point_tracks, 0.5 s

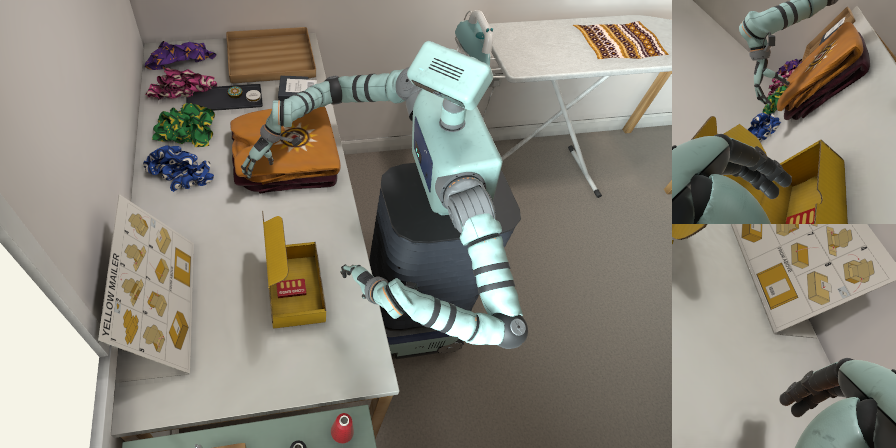R -242 -177 1645, -8 54 84, -78 49 -39, 73, tips 13 -4 105, 18 82 106, 3 82 105. L 53 160 1367, -21 40 89, 60 77 -21, 60, tips 13 -3 104, 18 -75 106, 3 -76 105. Base. Camera 1368, 4 -59 -81
0: (257.1, 142.0, 1.544)
1: (271.0, 160.9, 1.663)
2: (246.3, 173.9, 1.626)
3: (0.013, -0.004, 0.105)
4: (0.018, 0.082, 0.106)
5: (0.003, 0.082, 0.105)
10: (367.0, 268.8, 1.260)
11: (364.4, 295.6, 1.359)
12: (346.0, 271.4, 1.375)
13: (0.013, -0.003, 0.104)
14: (0.018, -0.075, 0.106)
15: (0.003, -0.076, 0.105)
base: (0.000, 0.000, 0.000)

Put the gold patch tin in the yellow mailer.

0: (231.3, 118.9, 1.599)
1: (248.9, 141.6, 1.711)
2: (222.3, 151.1, 1.681)
5: (0.003, 0.083, 0.105)
10: (366.9, 268.6, 1.260)
11: (364.4, 295.5, 1.359)
12: (345.9, 271.2, 1.376)
13: (0.012, -0.003, 0.104)
14: (0.018, -0.076, 0.106)
